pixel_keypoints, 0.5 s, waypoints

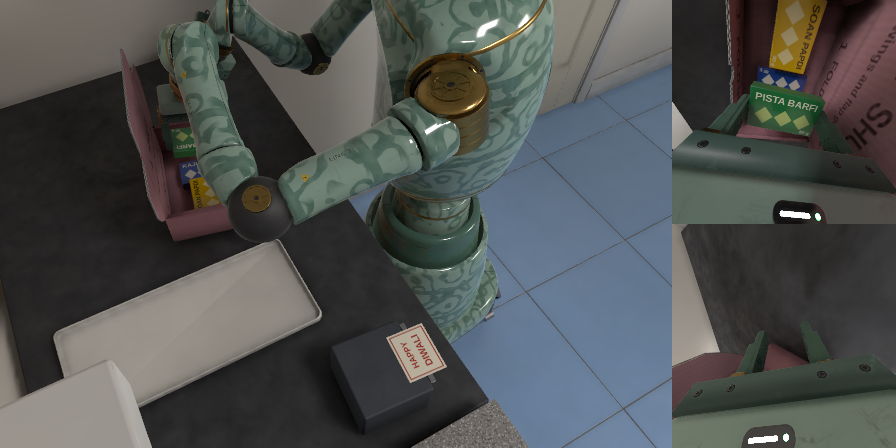R -312 -261 1195, -58 61 55, 62 -10 77, 46. L -255 -155 1073, -14 54 83, -95 15 -26, 87. Base. Camera 880, 0 -59 -81

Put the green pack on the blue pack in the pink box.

R374240500 L352327538336404538390388527 B500500500
